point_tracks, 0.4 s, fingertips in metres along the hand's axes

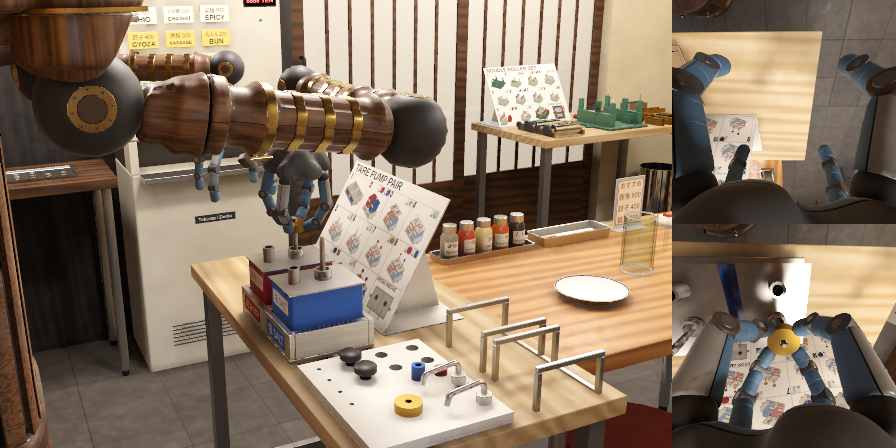R -85 -8 1588, -5 90 43, 35 -38 85, 39, tips 0 -30 178, 29 0 177, 0 29 177, -30 -1 177. L -246 -94 1872, 3 96 28, -93 -7 35, 176, tips 0 98 179, 97 0 179, 0 -98 179, -98 0 179. Base. Camera 639, -2 -96 -29
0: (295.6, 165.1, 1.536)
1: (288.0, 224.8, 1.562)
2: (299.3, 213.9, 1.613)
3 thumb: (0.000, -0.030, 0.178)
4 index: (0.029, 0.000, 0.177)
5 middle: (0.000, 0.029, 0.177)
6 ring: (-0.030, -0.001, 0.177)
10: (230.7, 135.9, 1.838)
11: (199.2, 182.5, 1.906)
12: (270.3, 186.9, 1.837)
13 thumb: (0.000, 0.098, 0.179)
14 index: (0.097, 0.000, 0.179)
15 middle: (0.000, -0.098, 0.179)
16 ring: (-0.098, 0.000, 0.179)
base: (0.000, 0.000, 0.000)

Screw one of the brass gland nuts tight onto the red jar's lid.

0: (292.5, 164.3, 1.552)
1: (289.6, 223.9, 1.569)
2: (298.1, 217.6, 1.609)
3 thumb: (0.000, -0.021, 0.173)
4 index: (0.016, -0.001, 0.171)
5 middle: (0.000, 0.016, 0.171)
6 ring: (-0.016, -0.002, 0.171)
10: (230.6, 135.9, 1.839)
11: (199.1, 182.5, 1.907)
12: (270.3, 186.9, 1.837)
14 index: (0.098, 0.000, 0.179)
15 middle: (0.001, -0.098, 0.179)
16 ring: (-0.098, 0.001, 0.179)
